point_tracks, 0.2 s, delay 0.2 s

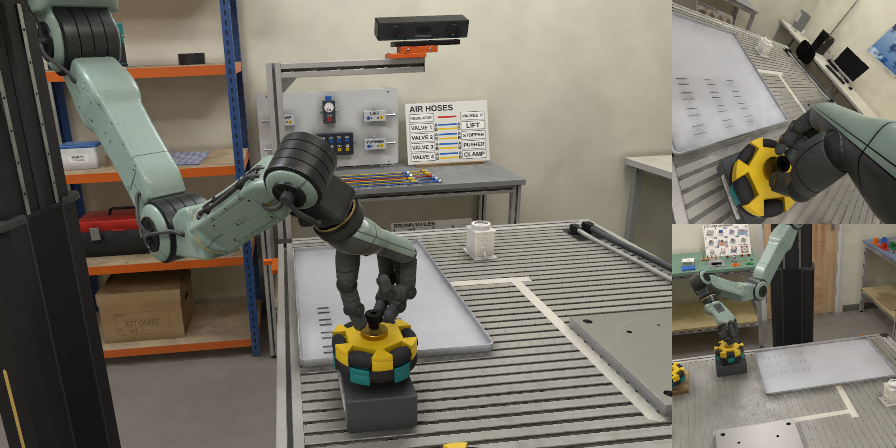R 53 127 793, 4 95 30, 78 -22 58, 27, tips 19 33 149, 31 79 150, 8 79 150, -13 49 80. Base. Camera 517, -4 -95 -30
0: (370.3, 232.0, 0.757)
1: (359.3, 316.7, 0.780)
2: (383.9, 306.5, 0.807)
3: (0.019, 0.033, 0.149)
4: (0.031, 0.079, 0.150)
5: (0.008, 0.079, 0.150)
6: (-0.013, 0.049, 0.080)
base: (0.000, 0.000, 0.000)

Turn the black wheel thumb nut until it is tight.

0: (370.2, 232.6, 0.756)
1: (360.9, 316.5, 0.781)
2: (382.5, 307.8, 0.804)
3: (0.019, 0.038, 0.149)
4: (0.031, 0.075, 0.150)
5: (0.008, 0.074, 0.150)
